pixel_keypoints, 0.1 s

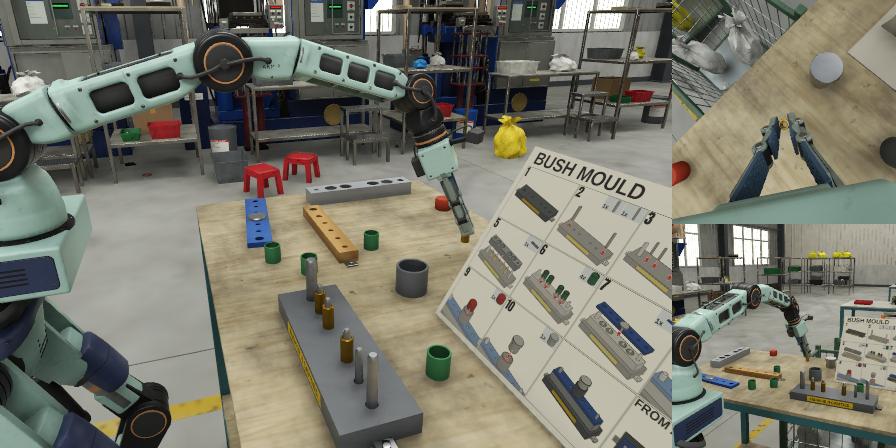R 262 -1 967, 42 87 27, -21 38 -90, 16. Base. Camera 431, -1 -93 -38

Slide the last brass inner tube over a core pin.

R601404455623484451623492457 B500500500
